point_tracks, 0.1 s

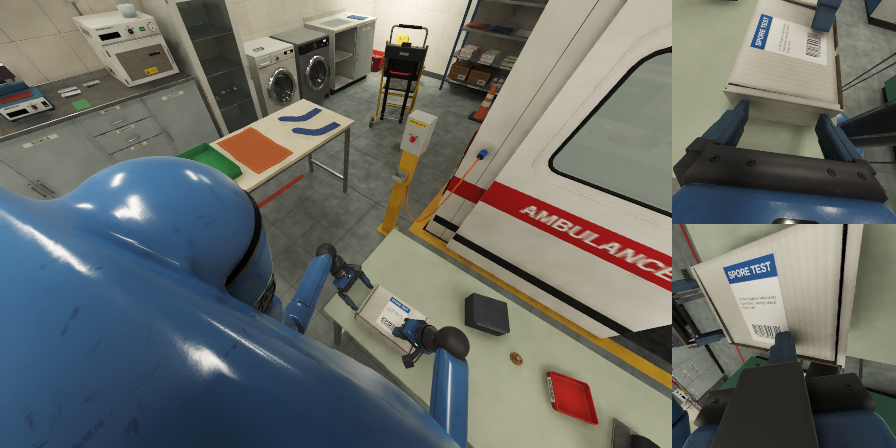R 206 363 752, -37 30 88, 70 71 5, 0. L 99 276 855, 60 76 23, -61 63 -48, 94. Base. Camera 921, 0 -60 -80
0: (421.7, 336.0, 0.646)
1: (394.3, 329.0, 0.751)
2: (398.4, 333.1, 0.752)
10: (342.2, 272.9, 0.827)
11: (352.4, 307.3, 0.828)
12: (369.0, 283.8, 0.882)
base: (0.000, 0.000, 0.000)

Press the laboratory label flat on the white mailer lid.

0: (408.7, 326.9, 0.664)
1: (383.4, 321.3, 0.769)
2: (387.4, 325.3, 0.770)
10: (342.8, 273.3, 0.828)
11: (353.1, 307.8, 0.828)
12: (369.7, 284.3, 0.883)
